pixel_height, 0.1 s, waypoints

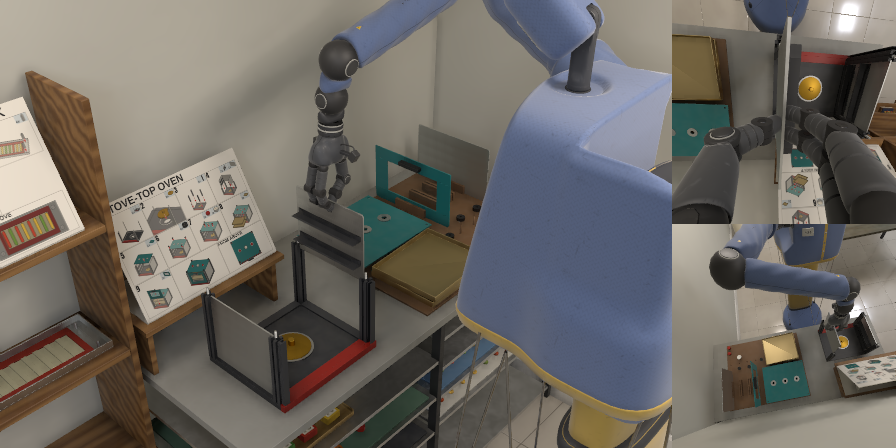R -42 1056 1764, -6 100 -7, -69 -9 -72, 0, tips 0 -12 176, 15 7 177, -15 8 177. Base. Camera 1440, -1 54 84, 100 2 0

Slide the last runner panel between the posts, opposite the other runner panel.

R328213345501500501500t500528485i500478489m500480490 B500500500
